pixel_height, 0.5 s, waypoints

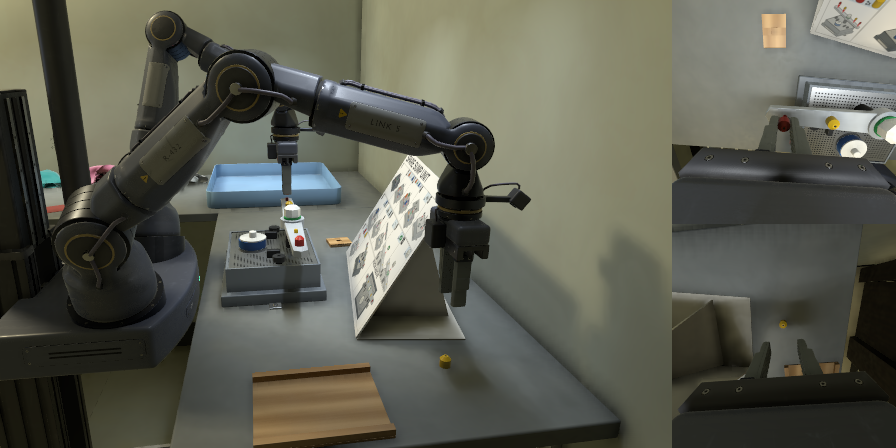R 179 320 680, 0 100 0, 18 0 -98, 38. L -120 285 1194, 0 100 0, 17 0 -99, 17. Base. Camera 451, 0 30 95, 100 -1 0

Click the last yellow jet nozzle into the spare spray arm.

R447334056500500500500 L286187166500500500483 B500500500
